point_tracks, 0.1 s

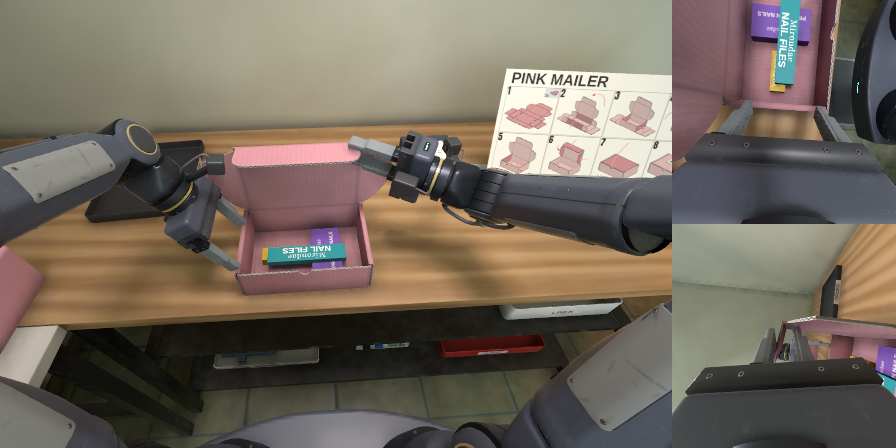R 33 -121 539, -91 -35 19, -1 51 86, 25. L -181 31 583, 45 56 69, 8 75 -66, 89. Base. Camera 540, 0 -66 -75
0: (425.2, 173.5, 0.516)
1: (356.0, 140.3, 0.520)
2: (354.2, 159.1, 0.558)
10: (181.9, 199.4, 0.499)
11: (229.9, 265.8, 0.547)
12: (237.6, 217.7, 0.619)
base: (0.000, 0.000, 0.000)

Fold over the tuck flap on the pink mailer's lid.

0: (452.3, 172.6, 0.520)
1: (385.1, 131.4, 0.508)
2: (378.5, 164.5, 0.577)
10: (184.0, 204.3, 0.505)
11: (230.0, 270.3, 0.553)
12: (238.1, 222.0, 0.625)
